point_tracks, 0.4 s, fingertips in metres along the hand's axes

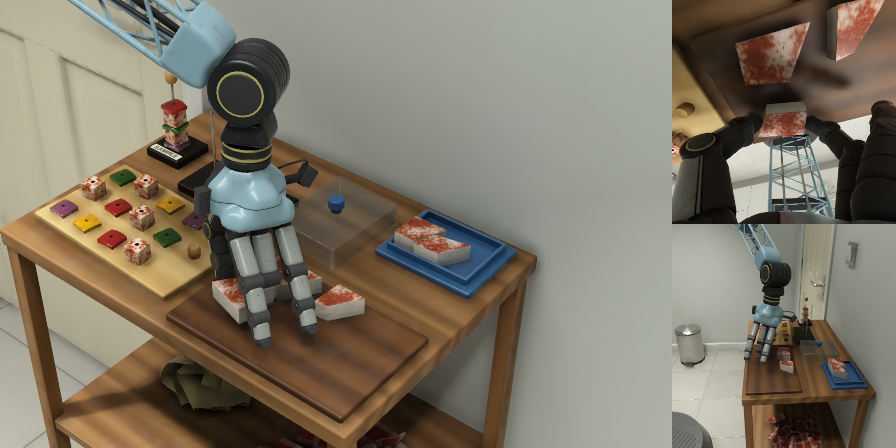R -120 79 1411, -8 87 49, 54 45 -71, 54, tips 0 -40 176, 30 113 166, 0 37 178, -30 107 170. Camera 967, 1 -80 -60
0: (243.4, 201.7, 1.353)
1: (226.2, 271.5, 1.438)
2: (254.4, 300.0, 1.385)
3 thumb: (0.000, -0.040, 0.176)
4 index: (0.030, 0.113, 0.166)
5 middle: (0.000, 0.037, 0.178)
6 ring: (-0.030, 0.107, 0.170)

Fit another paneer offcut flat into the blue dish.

0: (284.8, 169.6, 1.350)
1: (273.1, 239.0, 1.438)
2: (276.7, 265.3, 1.389)
3 thumb: (0.000, -0.037, 0.175)
4 index: (0.030, 0.106, 0.171)
5 middle: (0.000, 0.032, 0.177)
6 ring: (-0.030, 0.106, 0.171)
